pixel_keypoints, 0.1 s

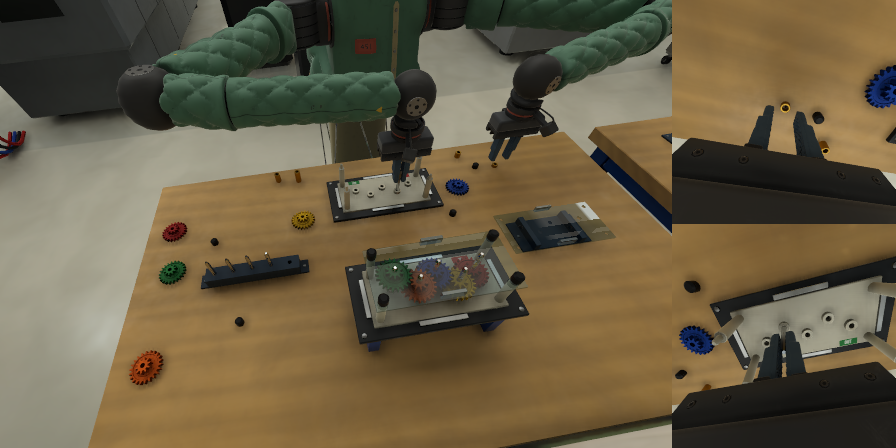R 155 -116 736, 5 61 79, -99 15 -5, 7. L 439 -186 808, 5 61 79, -99 15 -5, 28. Camera 587, -5 -61 -79

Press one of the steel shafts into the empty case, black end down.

R568369505565428504557431505 L681336500653397500670394500
